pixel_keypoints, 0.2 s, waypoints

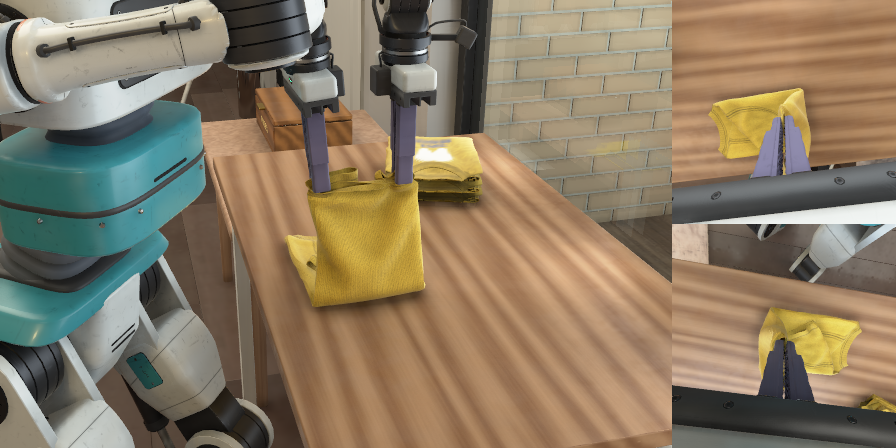R -23 -60 1193, 9 89 44, -26 -41 88, 4. L 95 -73 1220, 1 91 42, 26 40 -88, 5. Base. Camera 638, 0 -90 -43

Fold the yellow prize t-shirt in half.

R473314503484439504481431501 L565302503567428501561417504 B500500500
